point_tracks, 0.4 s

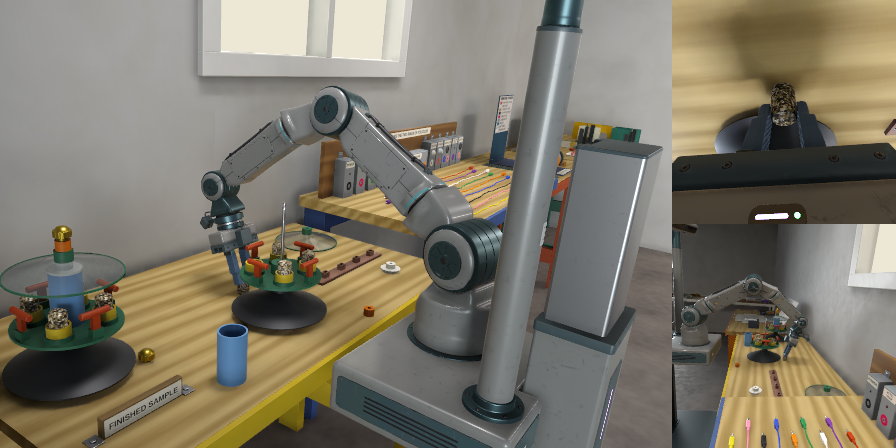R -219 126 1341, 22 97 10, 56 -21 80, 27. Base. Camera 570, 7 -95 -29
0: (230.3, 227.1, 1.329)
1: (235.4, 279.3, 1.322)
2: (249.1, 273.6, 1.360)
base: (0.000, 0.000, 0.000)

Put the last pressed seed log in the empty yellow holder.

0: (224.3, 197.3, 1.313)
1: (229.9, 249.8, 1.308)
2: (243.0, 245.2, 1.343)
